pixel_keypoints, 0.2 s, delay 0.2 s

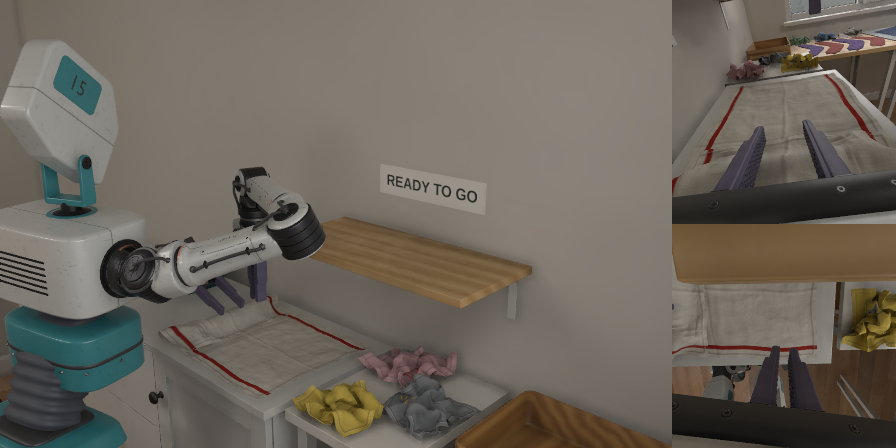R -174 157 1574, 1 96 28, 58 22 -79, 13. L -279 216 1850, 67 51 -54, -71 21 -68, 54. Base. Camera 839, -1 -96 -29

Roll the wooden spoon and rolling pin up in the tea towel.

R419527500418600500426606500 L368588502376635493412616510 B500500500
